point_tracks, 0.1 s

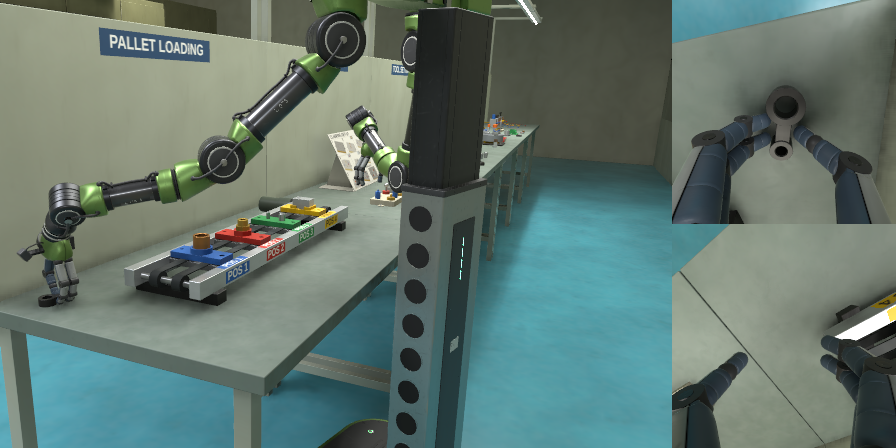R 127 -162 2130, -3 97 25, -76 14 -64, 80, tips 0 -49 145, 12 48 147, -12 48 147. L -645 163 1348, -3 97 25, -79 -18 59, 24, tips 0 19 146, 12 -23 147, -12 -21 147. Base. Camera 525, 3 -97 -24
0: (371.0, 146.5, 2.100)
1: (379.0, 177.8, 2.162)
2: (359.6, 180.2, 2.099)
3: (0.000, -0.049, 0.145)
4: (0.012, 0.048, 0.147)
5: (-0.012, 0.048, 0.147)
10: (54.3, 243.5, 1.318)
11: (54.1, 290.4, 1.361)
12: (63.6, 295.1, 1.334)
13: (0.000, 0.019, 0.146)
14: (0.012, -0.023, 0.147)
15: (-0.012, -0.021, 0.147)
base: (0.000, 0.000, 0.000)

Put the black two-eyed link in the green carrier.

0: (371.0, 146.5, 2.101)
1: (379.1, 177.8, 2.162)
2: (359.5, 180.2, 2.099)
3: (0.000, -0.050, 0.145)
10: (54.3, 244.1, 1.318)
11: (55.1, 291.6, 1.358)
12: (62.4, 295.3, 1.338)
13: (0.000, 0.013, 0.146)
14: (0.012, -0.018, 0.147)
15: (-0.012, -0.015, 0.147)
